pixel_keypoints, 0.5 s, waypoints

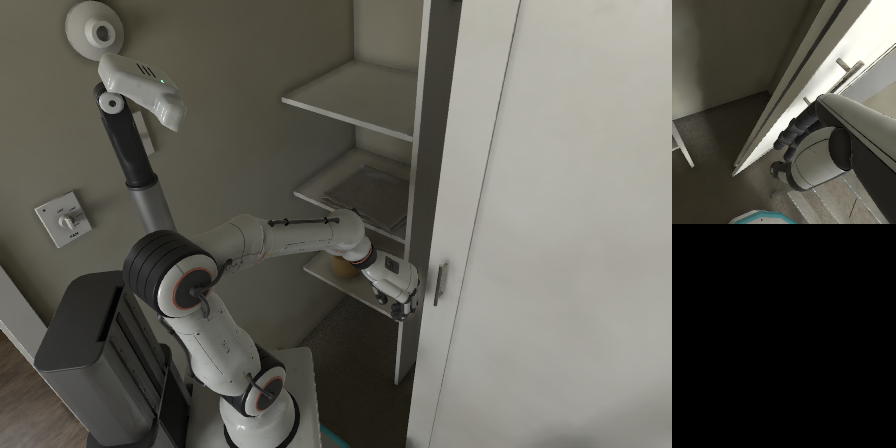R 142 195 1134, -2 68 73, 99 13 -10, 16, tips 21 49 177, 31 92 183, 5 79 178, -18 80 173, -39 82 155. Camera 1798, -4 -77 -64

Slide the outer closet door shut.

R580598417573626437583633431t500500500i499489496m500501500r500500500l500500500
